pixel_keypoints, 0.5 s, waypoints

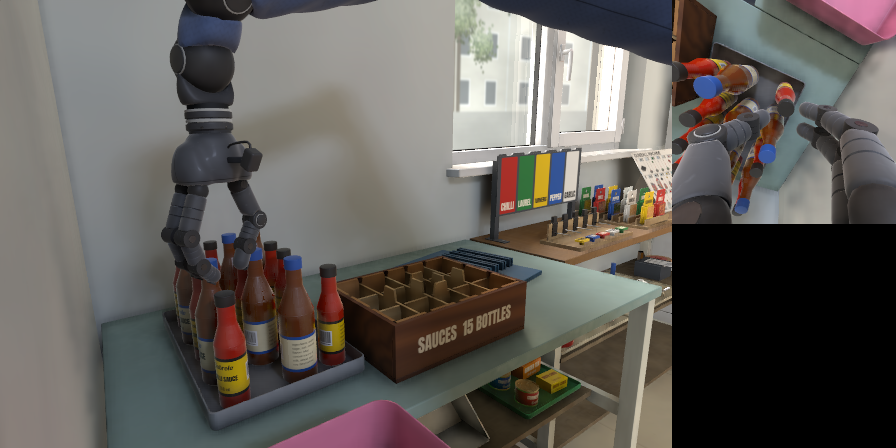R -159 52 564, 4 98 20, -62 18 -76, 36, tips 0 -30 177, 15 29 178, -15 29 178. Base. Camera 387, -4 -98 -21

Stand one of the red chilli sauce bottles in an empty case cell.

R383485519402601509380615533t500512500i500488500m500488500 B500500500
